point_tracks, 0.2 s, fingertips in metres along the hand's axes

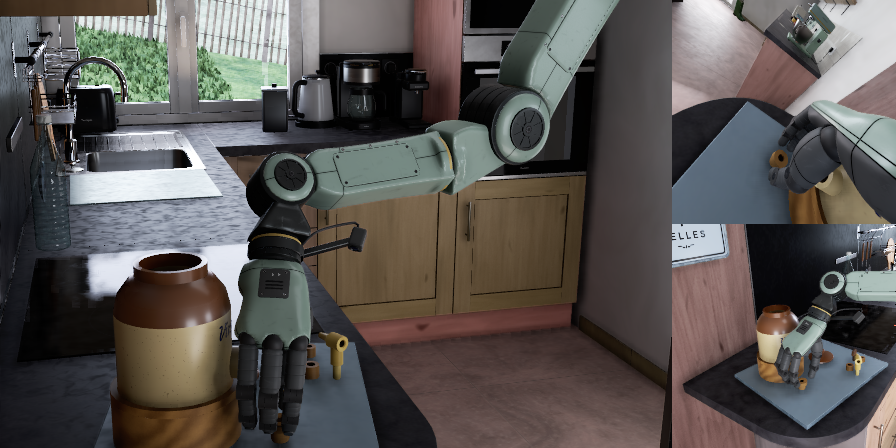R -59 208 1019, -5 97 22, 0 22 -97, 41, tips 20 26 149, 27 85 150, 5 86 150, -16 87 145. Camera 514, 0 -97 -26
0: (287.0, 305.5, 0.992)
1: (284.2, 395.6, 1.048)
2: (281.3, 418.3, 0.989)
3 thumb: (0.020, 0.026, 0.149)
4 index: (0.027, 0.085, 0.150)
5 middle: (0.005, 0.086, 0.150)
6 ring: (-0.016, 0.087, 0.145)

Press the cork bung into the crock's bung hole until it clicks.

0: (287.2, 309.9, 0.993)
1: (284.1, 399.6, 1.050)
2: (281.3, 422.7, 0.990)
3 thumb: (0.019, 0.026, 0.149)
4 index: (0.027, 0.086, 0.150)
6 ring: (-0.016, 0.087, 0.146)
